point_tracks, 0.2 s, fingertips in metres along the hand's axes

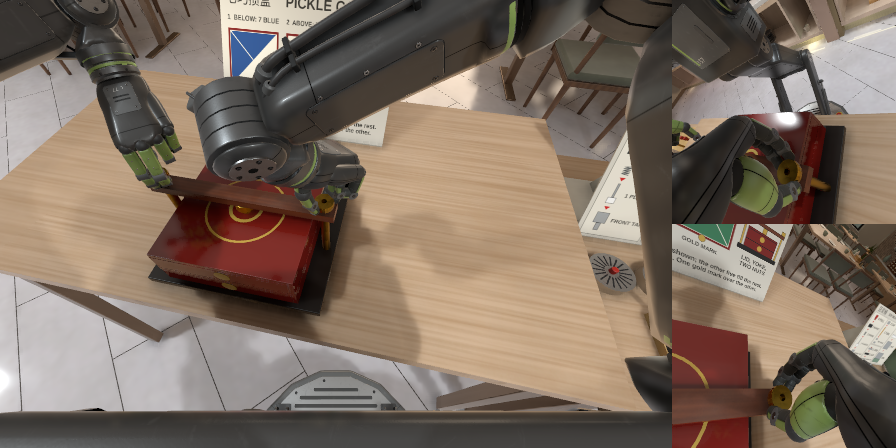R -19 -36 451, -1 57 82, 67 -61 43, 20, tips 16 28 124, 23 62 125, 7 64 125, -10 43 56, -22 42 51. L -291 -83 482, 0 58 82, -47 -72 51, 20, tips 16 -29 124, 24 -65 125, 6 -63 125, -10 -43 56, -22 -41 51. Base. Head 0 55. Camera 505, 0 -57 -82
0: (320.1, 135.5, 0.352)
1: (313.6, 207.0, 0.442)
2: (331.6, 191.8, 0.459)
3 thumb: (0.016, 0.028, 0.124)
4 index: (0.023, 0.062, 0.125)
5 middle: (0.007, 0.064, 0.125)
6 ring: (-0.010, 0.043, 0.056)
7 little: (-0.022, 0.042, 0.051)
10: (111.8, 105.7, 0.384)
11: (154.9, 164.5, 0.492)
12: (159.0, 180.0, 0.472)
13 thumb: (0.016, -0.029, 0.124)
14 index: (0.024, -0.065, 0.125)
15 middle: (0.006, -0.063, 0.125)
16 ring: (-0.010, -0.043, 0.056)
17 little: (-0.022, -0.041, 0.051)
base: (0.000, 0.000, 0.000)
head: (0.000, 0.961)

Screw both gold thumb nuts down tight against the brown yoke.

0: (320.1, 135.5, 0.352)
1: (317.2, 204.0, 0.445)
2: (328.3, 194.6, 0.456)
3 thumb: (0.016, 0.057, 0.113)
4 index: (0.021, 0.051, 0.121)
5 middle: (0.006, 0.050, 0.119)
6 ring: (-0.011, 0.043, 0.055)
10: (111.1, 105.6, 0.383)
11: (155.3, 167.3, 0.487)
12: (157.8, 177.0, 0.475)
13 thumb: (0.020, -0.058, 0.112)
14 index: (0.022, -0.049, 0.120)
15 middle: (0.006, -0.050, 0.118)
16 ring: (-0.011, -0.042, 0.056)
17 little: (-0.021, -0.041, 0.051)
